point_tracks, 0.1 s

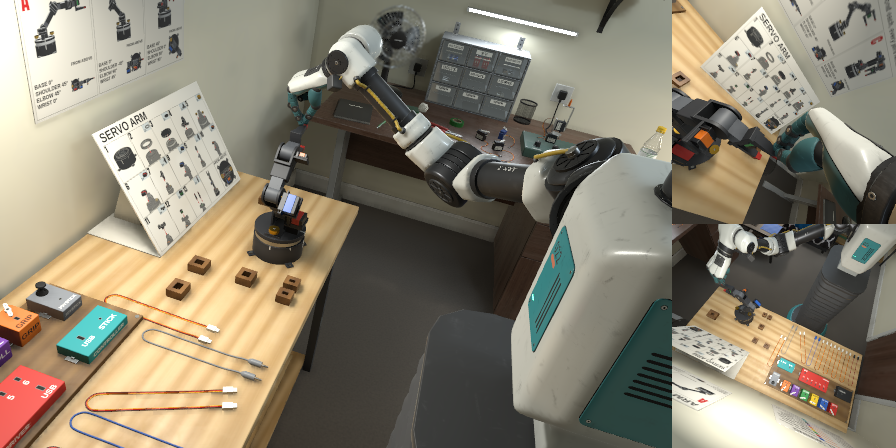R -73 -239 1131, -8 65 76, -95 -28 14, 0, tips 16 43 123, 23 50 125, 8 49 124, -10 43 56, -22 42 51. Base. Camera 758, 17 -82 -55
0: (304.8, 70.9, 1.041)
1: (307.0, 118.6, 1.130)
2: (298.7, 116.4, 1.133)
3: (0.016, 0.043, 0.123)
4: (0.023, 0.050, 0.125)
5: (0.008, 0.049, 0.124)
6: (-0.010, 0.043, 0.056)
7: (-0.022, 0.042, 0.051)
base: (0.000, 0.000, 0.000)

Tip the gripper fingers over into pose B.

0: (305.4, 73.7, 1.053)
1: (307.2, 122.4, 1.138)
2: (298.9, 120.2, 1.141)
3: (0.018, 0.063, 0.114)
4: (0.021, 0.040, 0.120)
5: (0.005, 0.040, 0.119)
6: (-0.011, 0.042, 0.056)
